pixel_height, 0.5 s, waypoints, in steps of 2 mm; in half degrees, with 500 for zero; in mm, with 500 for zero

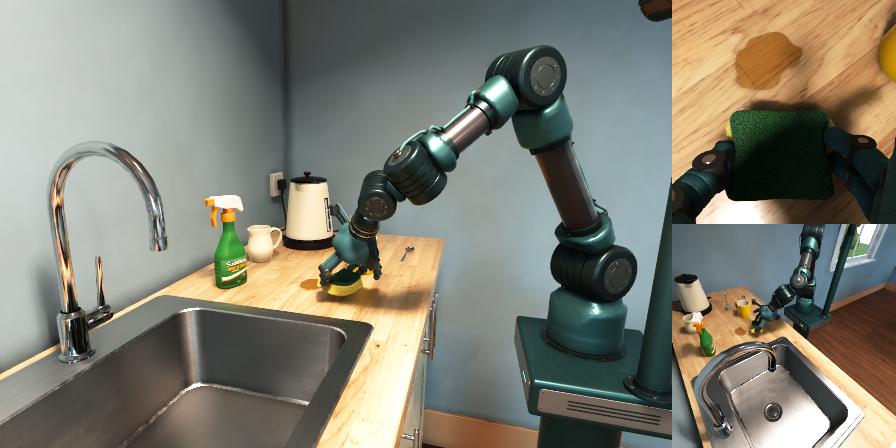R 12 327 919, -28 82 50, 81 -8 58, 64, tips 0 -44 144, 35 89 140, 12 37 146, -12 40 147, -35 84 142. Camera 1289, 0 22 98, 100 0 0

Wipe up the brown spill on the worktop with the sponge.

R328277476501517500487t500501500i500510492m500499500r500497500l500513492
